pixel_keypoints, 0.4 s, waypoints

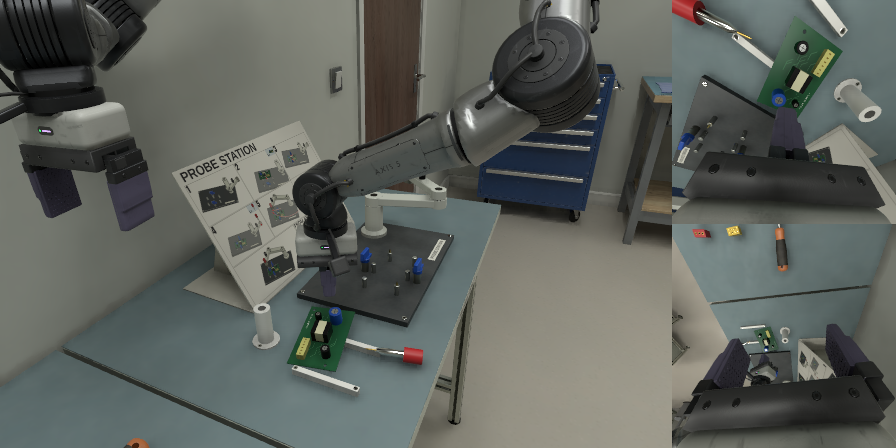R -249 -18 461, 4 90 44, -93 -13 35, 94. L -12 102 745, 5 90 44, -100 5 0, 0. Base. Camera 523, -4 -90 -44

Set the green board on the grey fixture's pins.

R226296500 L477524476466613497502617479 B500500500
